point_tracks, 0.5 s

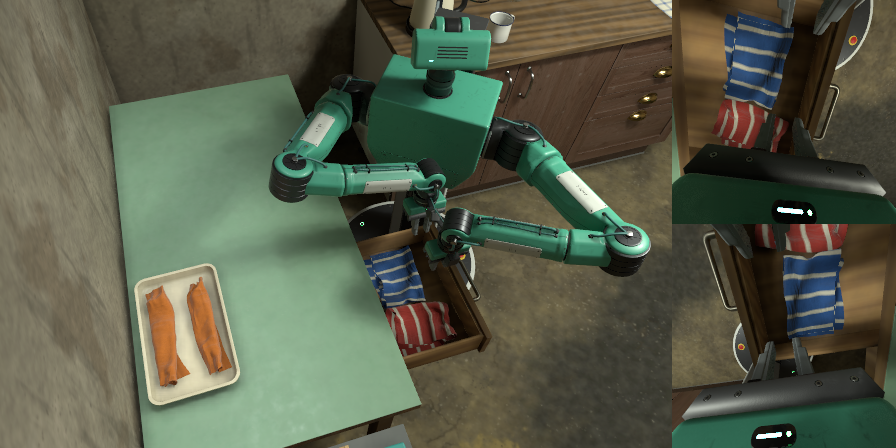R 245 14 1613, 0 68 74, -95 23 -21, 26. L 285 111 1542, -6 50 86, 95 -24 21, 26. Base. Camera 2139, 2 -60 -80
0: (424.1, 198.4, 1.525)
1: (426.7, 225.9, 1.618)
2: (412.2, 229.6, 1.608)
10: (448.1, 242.5, 1.439)
11: (445.4, 260.9, 1.547)
12: (430.2, 265.2, 1.537)
base: (0.000, 0.000, 0.000)

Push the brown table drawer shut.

0: (424.4, 196.7, 1.519)
1: (426.9, 224.4, 1.612)
2: (412.3, 228.1, 1.603)
10: (448.9, 240.9, 1.432)
11: (446.3, 259.4, 1.540)
12: (431.0, 263.7, 1.531)
